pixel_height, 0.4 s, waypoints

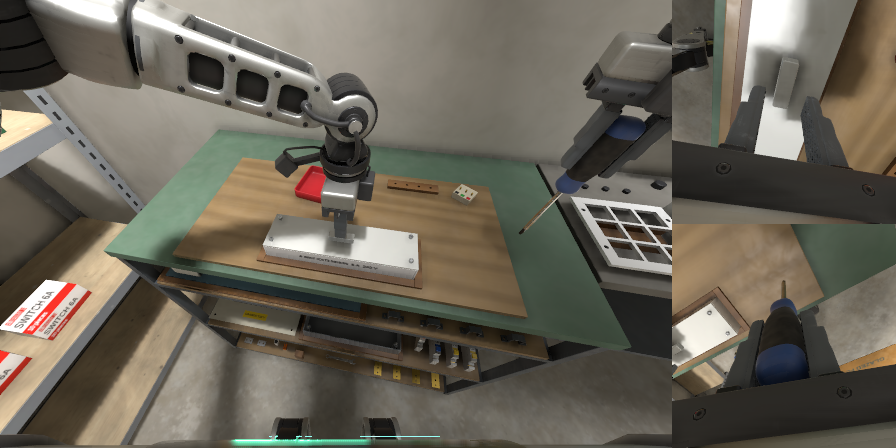R 316 184 253, 0 100 0, 88 0 -47, 29. L 12 343 287, 0 100 0, 19 0 98, 33. Base. Head 0 50. Camera 449, 0 77 64, 100 0 0

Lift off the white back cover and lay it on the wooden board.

R589160266500500500471 L340233070500500500500 B500500500 E500500
